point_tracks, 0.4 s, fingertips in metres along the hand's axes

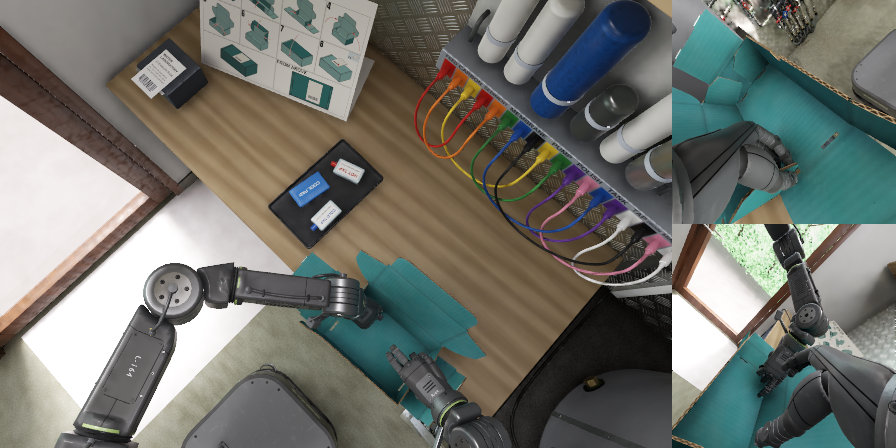R 137 281 854, -7 4 100, -66 -75 -1, 73, tips 12 -4 104, 20 82 106, 5 82 105, -8 33 55, -18 33 49. L 40 191 1017, -18 -11 98, -72 -66 -21, 0, tips 12 -31 105, 19 -41 100, 4 -40 92, -12 -102 98, -24 -88 86. Base. Camera 1059, 0 -22 -98
0: (422.4, 389.4, 0.734)
1: (421.9, 386.5, 0.855)
2: (390.3, 350.5, 0.853)
3 thumb: (0.012, -0.004, 0.104)
4 index: (0.020, 0.082, 0.106)
5 middle: (0.005, 0.082, 0.105)
6 ring: (-0.008, 0.033, 0.055)
7 little: (-0.018, 0.033, 0.049)
10: (364.9, 323.7, 0.899)
11: (349.1, 303.5, 1.015)
12: (355.3, 308.9, 1.019)
13 thumb: (0.012, -0.031, 0.105)
14 index: (0.019, -0.041, 0.100)
15 middle: (0.004, -0.040, 0.092)
16 ring: (-0.012, -0.102, 0.098)
17 little: (-0.024, -0.088, 0.086)
base: (0.000, 0.000, 0.000)

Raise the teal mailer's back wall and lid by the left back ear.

0: (458.1, 422.9, 0.713)
1: (449.3, 408.7, 0.837)
2: (414.7, 377.2, 0.827)
5 middle: (0.005, 0.081, 0.106)
6 ring: (-0.008, 0.034, 0.056)
10: (365.3, 321.6, 0.912)
11: (348.5, 302.3, 1.026)
12: (354.5, 307.7, 1.031)
13 thumb: (0.011, -0.066, 0.085)
14 index: (0.016, -0.030, 0.094)
15 middle: (0.004, -0.033, 0.092)
16 ring: (-0.011, -0.102, 0.098)
